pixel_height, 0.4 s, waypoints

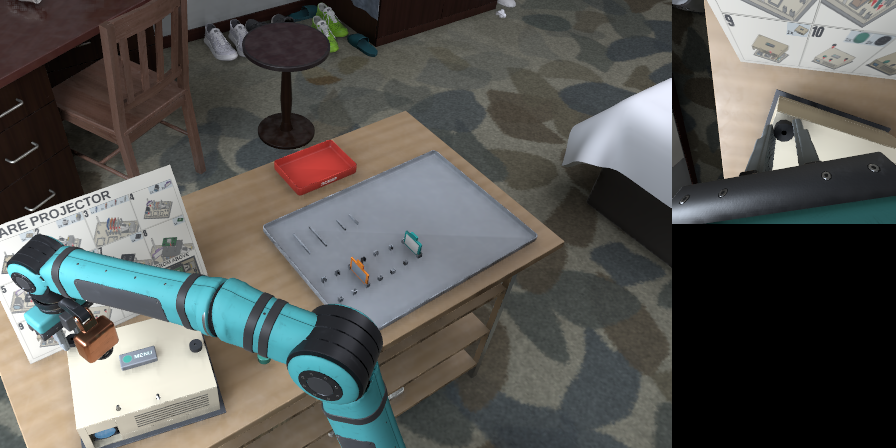R -463 1093 719, 0 100 0, 59 0 81, 24. Camera 1216, 4 72 70, 100 -6 0

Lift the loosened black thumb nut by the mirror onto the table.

R071326163500510500488
